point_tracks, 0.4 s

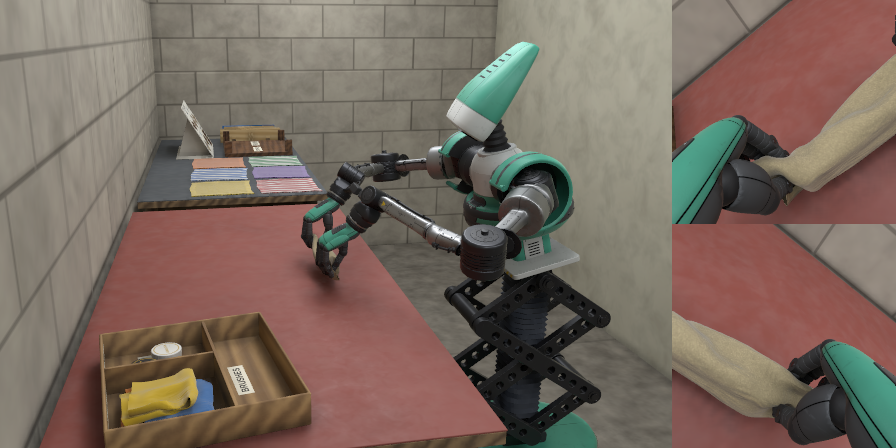R -48 63 1886, 2 98 18, -96 7 -26, 1, tips 13 42 122, 22 58 125, 5 58 125, -13 52 122, -28 54 109. L -9 116 1704, -1 93 37, 100 -1 7, 0, tips 15 -47 122, 21 -58 126, 4 -53 124, -12 -51 122, -27 -53 109. Base. Camera 641, 0 -96 -28
0: (316.8, 203.3, 1.865)
1: (321.6, 244.9, 1.889)
2: (314.3, 245.5, 1.883)
3: (0.013, 0.042, 0.122)
4: (0.022, 0.058, 0.125)
5: (0.005, 0.058, 0.125)
6: (-0.013, 0.052, 0.122)
7: (-0.028, 0.054, 0.109)
10: (332.0, 225.0, 1.660)
11: (335.4, 268.4, 1.705)
12: (327.6, 268.6, 1.704)
13: (0.015, -0.047, 0.122)
14: (0.021, -0.058, 0.126)
15: (0.004, -0.053, 0.124)
16: (-0.012, -0.051, 0.122)
17: (-0.027, -0.053, 0.109)
base: (0.000, 0.000, 0.000)

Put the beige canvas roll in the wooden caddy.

0: (316.8, 203.1, 1.864)
1: (321.4, 244.8, 1.888)
2: (314.5, 245.3, 1.882)
3: (0.018, 0.066, 0.111)
4: (0.020, 0.042, 0.119)
5: (0.005, 0.049, 0.121)
7: (-0.027, 0.054, 0.109)
10: (331.9, 224.7, 1.660)
11: (335.3, 268.1, 1.705)
12: (327.5, 268.3, 1.704)
13: (0.019, -0.068, 0.110)
14: (0.020, -0.041, 0.118)
15: (0.004, -0.048, 0.122)
base: (0.005, 0.017, 0.006)
